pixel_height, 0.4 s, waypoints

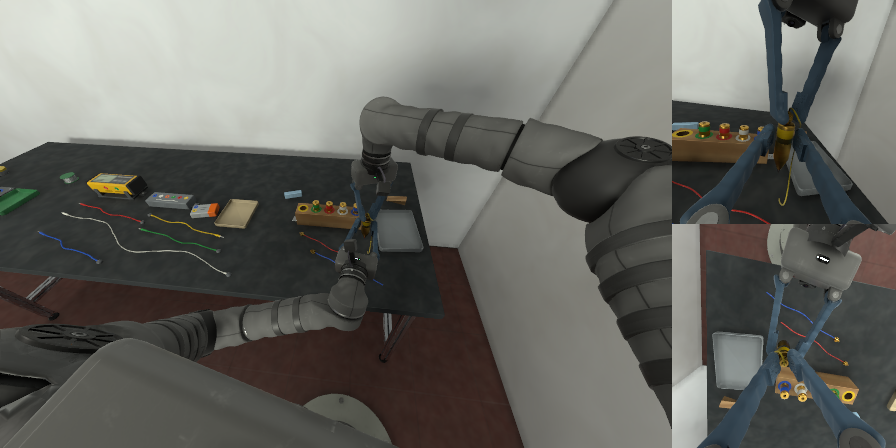R 89 430 456, 0 100 0, -97 0 -24, 12. L 87 471 451, 26 0 97, 97 0 -26, 29. Camera 628, 0 72 70, 100 0 0

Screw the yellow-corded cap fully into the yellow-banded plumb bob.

R367212199500370499488 L364225152500532500500
